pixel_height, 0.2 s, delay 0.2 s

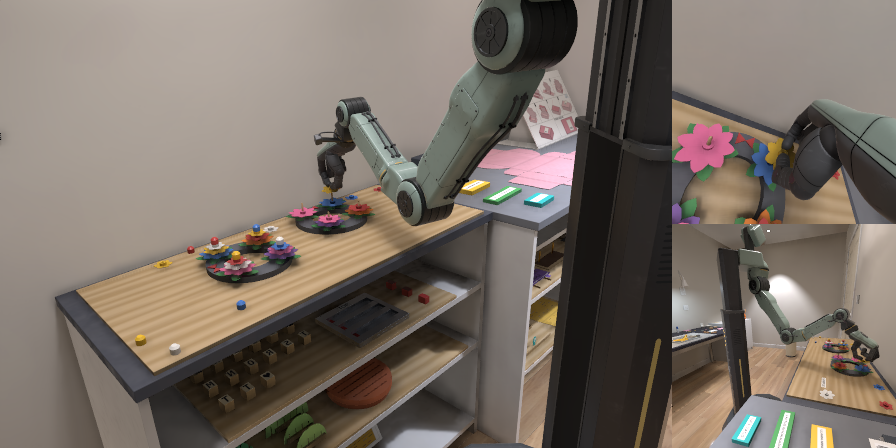R -38 436 1390, 0 100 0, -42 0 91, 2, tips 23 41 129, 25 69 131, 8 54 76, -14 51 68. Base. Camera 514, -2 37 93, 100 6 0

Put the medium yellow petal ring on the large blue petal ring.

R331190069500497500498t500505498i501494497m500499501r500500500 B500500500
